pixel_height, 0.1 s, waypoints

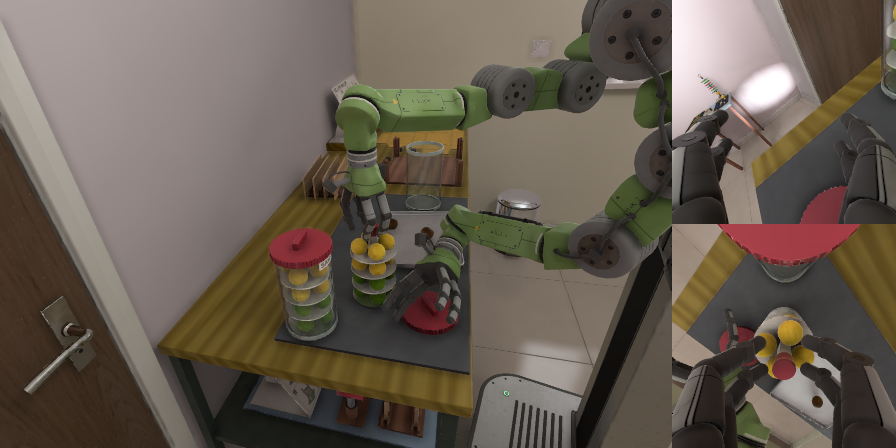R 31 421 715, 0 100 0, -51 0 86, 38, tips 18 -27 146, 18 27 147, -18 27 146, -18 -27 147. L 117 526 556, -54 28 -79, -62 50 60, 125, tips 18 71 147, 18 -71 147, -18 -71 147, -18 71 147. Base. Camera 632, -4 50 87, 100 8 0

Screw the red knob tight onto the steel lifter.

R365226211499500500501i500500500m500499500r500500500 L431288116506526514500t500499499i500500500m500501500r500499500
